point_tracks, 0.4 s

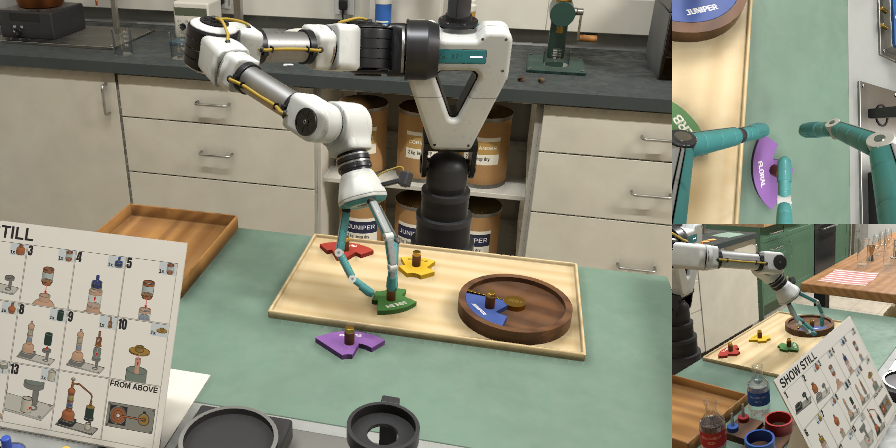R 82 106 1281, 23 96 -14, -62 4 -78, 36, tips 0 -24 199, 21 12 199, -21 12 200. Camera 1516, 1 -90 -43
0: (366.4, 217.3, 1.297)
1: (392.3, 283.6, 1.303)
2: (373.5, 287.0, 1.259)
3: (0.000, -0.024, 0.199)
4: (0.021, 0.012, 0.199)
5: (-0.021, 0.012, 0.200)

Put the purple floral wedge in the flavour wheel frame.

0: (344.0, 232.3, 1.306)
1: (360.9, 301.7, 1.292)
2: (334.1, 300.4, 1.261)
3: (0.000, -0.025, 0.199)
